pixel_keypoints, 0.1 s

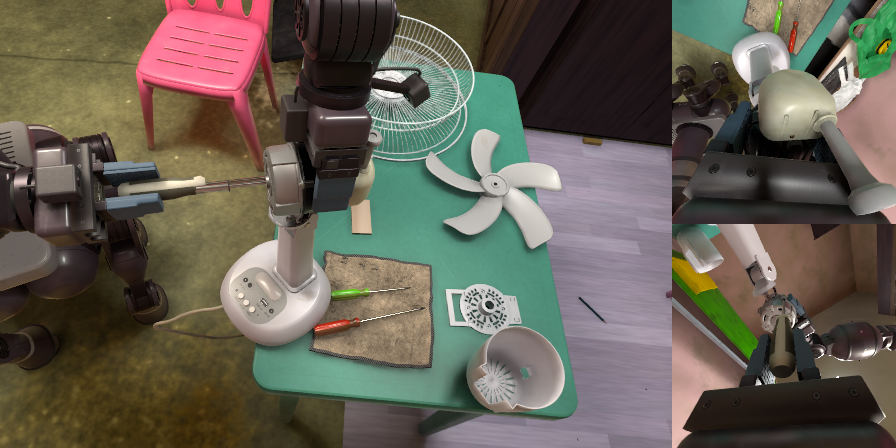R -208 -39 481, 96 -13 25, -19 -95 23, 25. L -17 -55 490, -14 70 70, 27 71 -65, 74. Camera 1447, 10 -51 -86

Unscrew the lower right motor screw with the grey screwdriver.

R190461501313454501312433498 L499277494491464501472392488
